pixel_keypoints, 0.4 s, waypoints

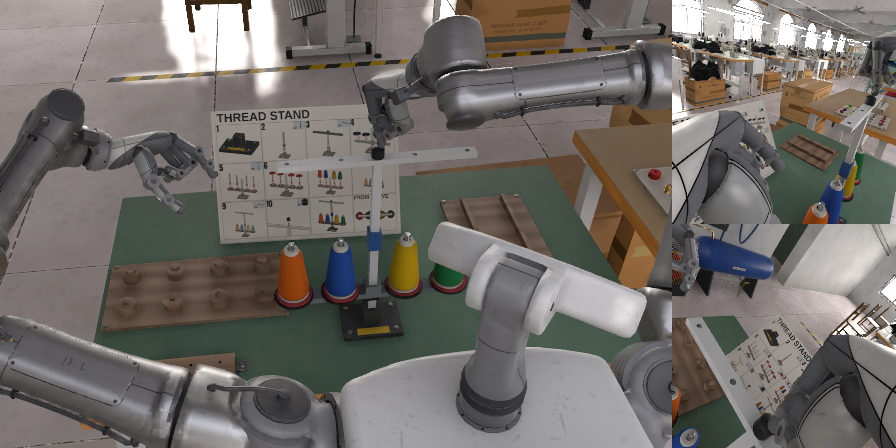R 73 -136 1092, -4 73 68, -59 -57 58, 0, tips 22 47 87, 19 47 133, 6 47 80, -11 43 72. L -231 -60 1109, 67 70 25, -47 67 -58, 47, tips 12 -8 134, 16 -94 136, 7 -47 80, -11 -43 72. Base. Camera 1028, -1 -77 -64

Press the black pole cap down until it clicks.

R550289513548389512540380512t500501500i498509502m500500500r500500500 L304365501347462502369427500t500499500i500500500m500500500r500500500
